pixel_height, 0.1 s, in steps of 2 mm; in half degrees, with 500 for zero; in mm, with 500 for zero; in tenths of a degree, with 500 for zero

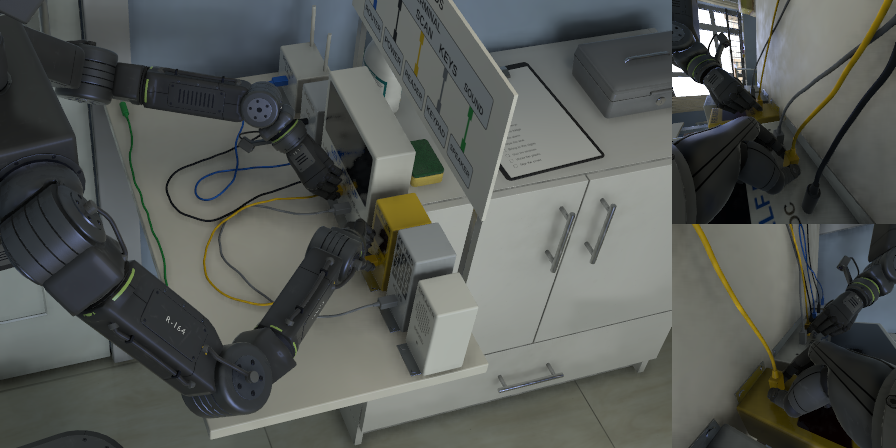R 179 1366 1250, 67 71 21, -36 7 93, 2, tips 18 30 103, 13 53 106, 6 38 53, -8 37 48, -18 35 43. L 117 1366 1415, 64 72 28, -32 -9 94, 3, tips 18 -30 103, 13 -52 106, 6 -37 53, -8 -36 47, -18 -35 43. Base. Camera 2263, 6 72 70, 100 -9 0

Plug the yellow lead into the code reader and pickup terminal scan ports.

R372260449500501499498t499500500i500499500m500500500r500500500l500500501 L334187448500499500497t500501500i500501500m500500500r500500500l500500501 B500500500
